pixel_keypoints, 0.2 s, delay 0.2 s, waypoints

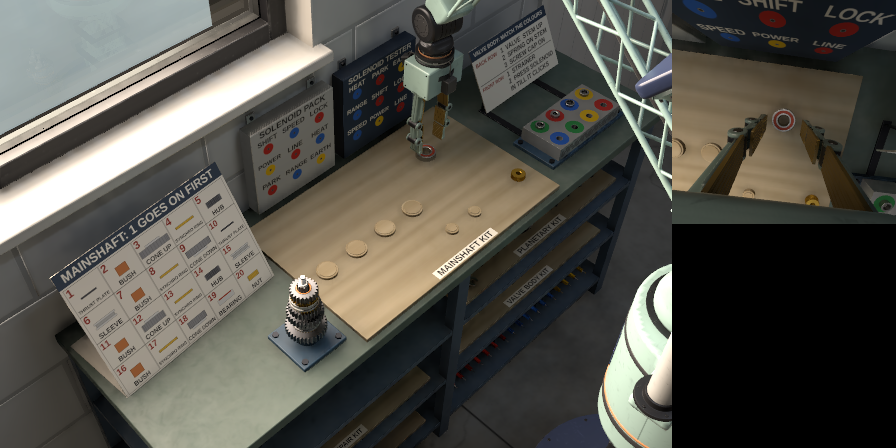R 228 -218 2172, 2 69 73, 73 -50 46, 68. Camera 1531, -2 -68 -74

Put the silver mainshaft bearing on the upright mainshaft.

R593313500578381501602357501
